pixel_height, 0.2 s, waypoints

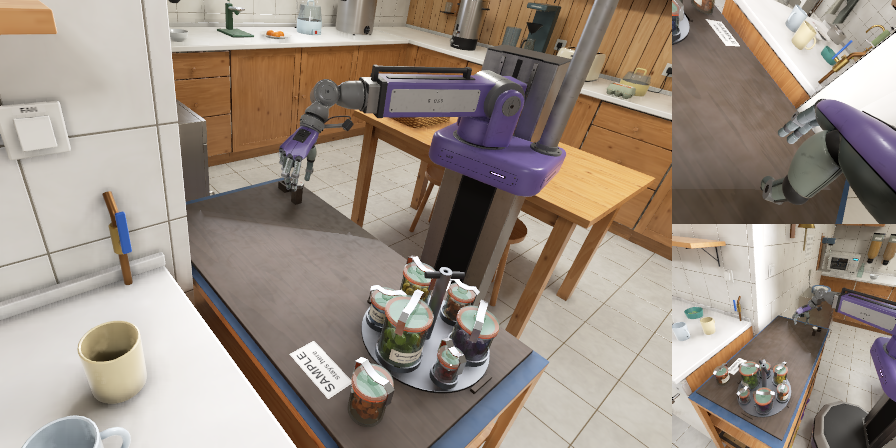R -38 510 987, 0 100 -1, -51 -1 -86, 56, tips 16 12 122, 24 83 123, 6 83 123, -9 31 78, -19 32 70. Base. Camera 674, 6 54 84, 99 -11 0

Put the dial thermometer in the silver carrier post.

R298173156500491500501t500500500i500499500m500500500r500500499l500500500 B500500500
